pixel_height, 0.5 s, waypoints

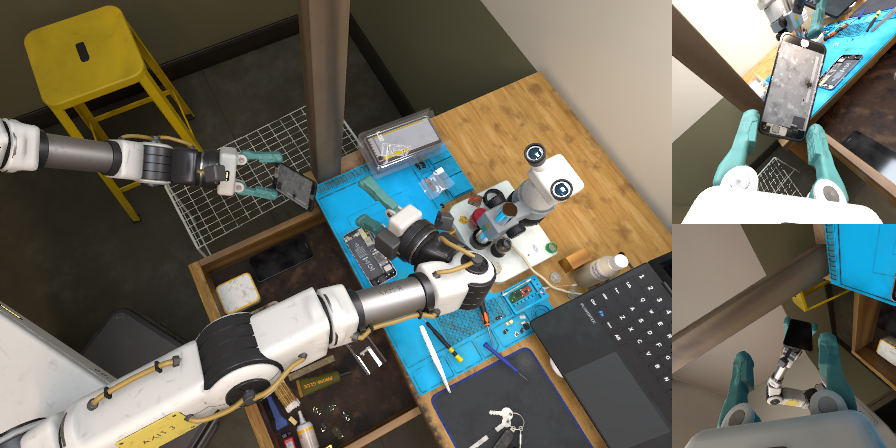R 57 644 277, -67 26 69, 0 94 -35, 72. L -101 703 355, 96 26 3, -17 69 -70, 52. Camera 799, 1 94 35, 100 -1 0

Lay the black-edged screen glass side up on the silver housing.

R337194149500500500501 L251158116534554446490
